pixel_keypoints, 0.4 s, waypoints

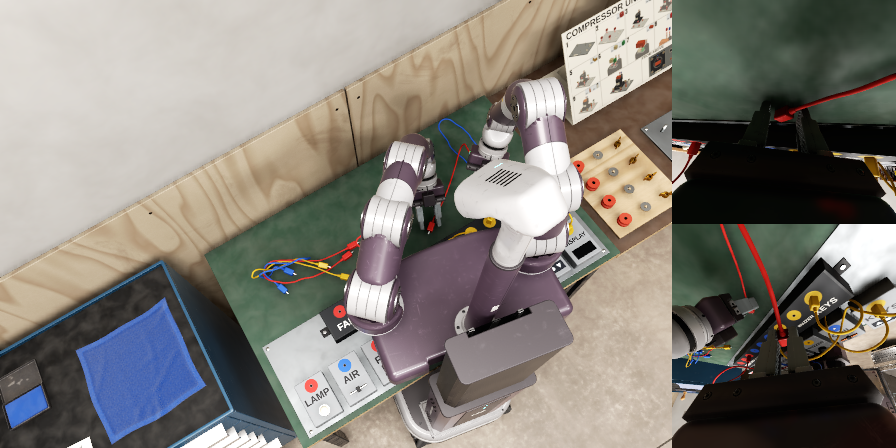R 370 -87 1524, -11 73 67, 96 25 -12, 15. L 266 -5 1654, 19 83 52, 98 -20 -4, 38. Base. Camera 1554, -12 -39 -91

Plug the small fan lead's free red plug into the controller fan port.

R652394500636448499643450501 L588443500600496499585501499 B500500500
